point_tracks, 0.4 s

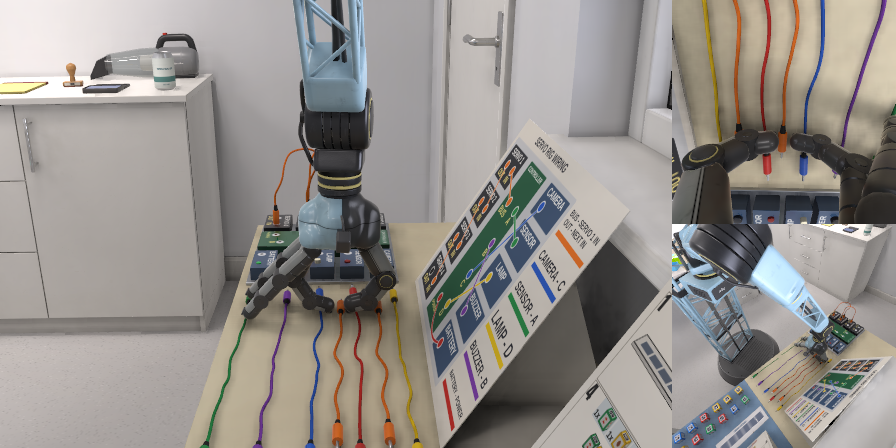R 5 122 1034, 0 94 33, -100 0 0, 13, tips 0 -19 157, 30 124 157, 0 17 160, -30 126 156. Base. Camera 463, -2 -94 -33
0: (338.5, 229.6, 0.994)
1: (349.8, 308.1, 1.033)
2: (327.2, 308.1, 1.034)
3: (0.000, -0.019, 0.157)
4: (0.030, 0.124, 0.157)
5: (0.000, 0.017, 0.160)
6: (-0.030, 0.126, 0.156)
base: (0.000, 0.000, 0.000)

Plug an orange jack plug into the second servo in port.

0: (338.6, 231.7, 0.995)
1: (346.7, 310.1, 1.035)
2: (330.4, 310.1, 1.035)
3: (0.000, -0.015, 0.158)
4: (0.030, 0.125, 0.158)
5: (0.000, 0.012, 0.160)
6: (-0.030, 0.125, 0.157)
